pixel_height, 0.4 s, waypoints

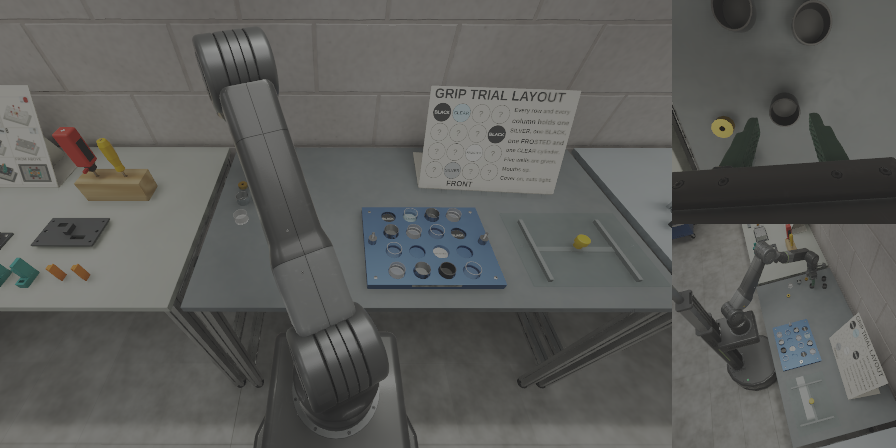R -212 605 762, 0 100 0, 100 0 0, 52. Base. Head 0 49. Camera 670, 0 75 66, 100 0 0

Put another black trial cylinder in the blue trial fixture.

R269176026500500500500 B500500500 E499500
